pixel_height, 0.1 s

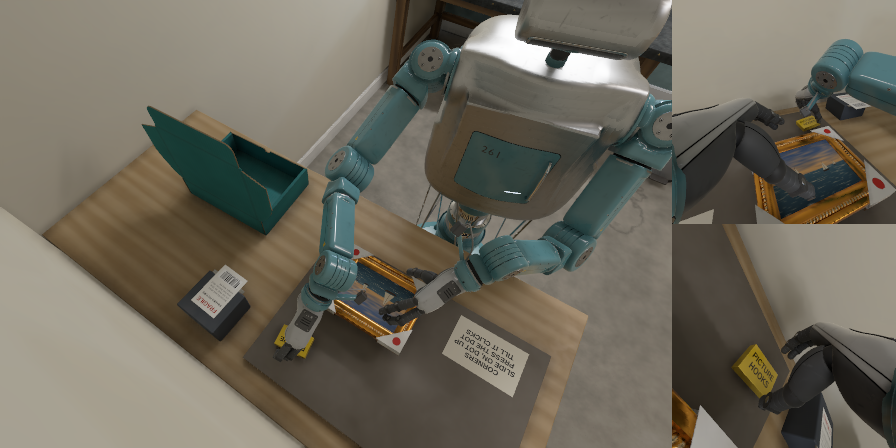R -108 856 231, -35 93 13, -41 -3 -91, 74, tips 15 2 124, 21 91 125, 4 92 125. L 126 764 298, -58 74 32, 55 7 83, 96, tips 15 12 123, 21 -104 125, 4 -107 125. Base. Camera 922, -1 85 52, 100 1 0

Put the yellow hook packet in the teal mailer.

R292335062500500500499t500500500i500500500m499501500 Lt499500501i500499500m500500500
